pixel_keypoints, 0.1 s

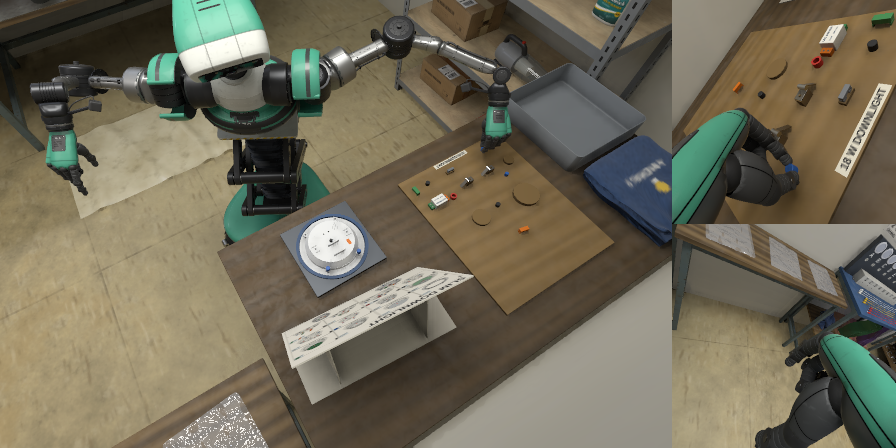R -663 -127 1085, 3 50 87, 2 87 -50, 55, tips 15 -1 125, 15 94 125, 6 43 74, -10 40 66, -22 39 60. L 475 -248 1297, 3 50 86, 1 -87 50, 0, tips 16 -36 124, 16 -58 126, 7 -44 65, -10 -41 58, -22 -41 53. Base. Camera 1870, -3 -50 -87

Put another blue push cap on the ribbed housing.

R227384500258414498250443502t500500500i500500501m500500500r500500500l500500500 L651338472639377475640384474t501491497i501509497m500500500r500500500l500500500 B500500500
